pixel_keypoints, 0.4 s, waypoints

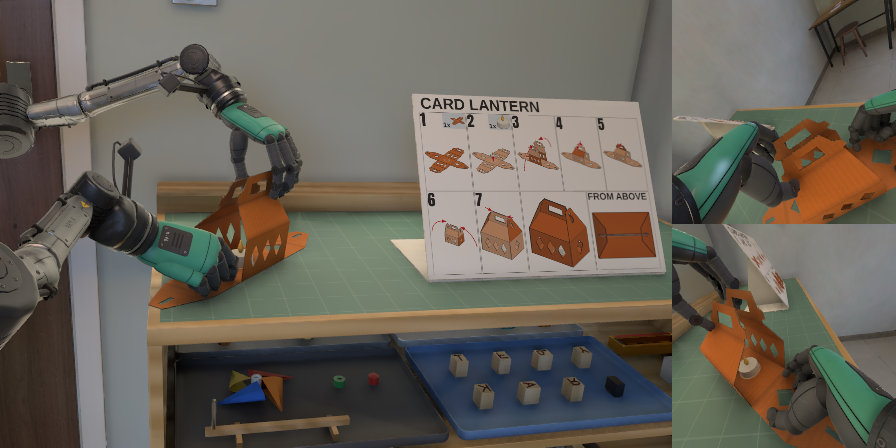R -185 70 942, 3 50 87, 99 9 -8, 33, tips 16 14 124, 15 79 125, 6 44 74, -10 40 66, -21 39 60. L -112 -53 1016, 8 97 22, -88 -3 47, 36, tips 16 -19 124, 21 -69 125, 4 -71 125, -12 -73 122, -28 -78 109. Base. Camera 374, 6 -95 -30

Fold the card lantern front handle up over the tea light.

R352515502354574501387579502t496501500i500500500m500500500r500500499l500500501 L416331503412447500435449507t500493500i500508500m500507500r500508500l500508500
